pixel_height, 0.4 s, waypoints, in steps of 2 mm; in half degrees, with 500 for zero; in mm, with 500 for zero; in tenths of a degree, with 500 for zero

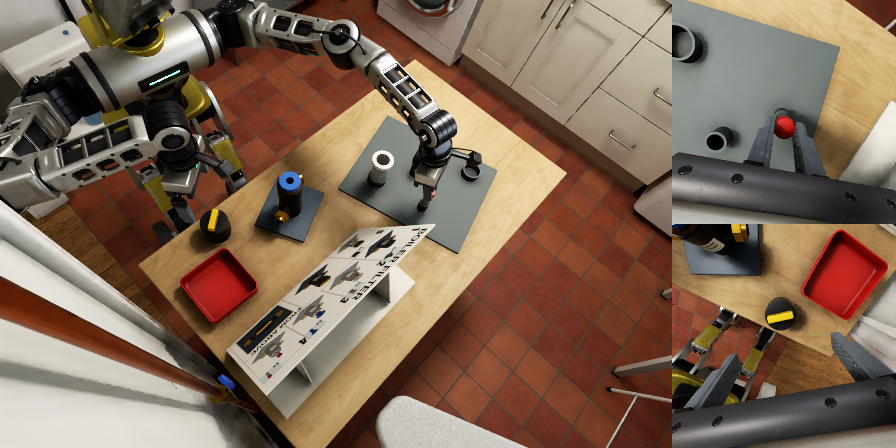R -216 761 428, 0 100 0, -9 0 -100, 108. L 308 863 518, 21 97 -11, -47 0 -88, 22. Base. Camera 1819, 8 90 43, 100 -9 0

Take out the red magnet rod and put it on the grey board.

R195191529500499501500 L429191476501501500478 B499500500
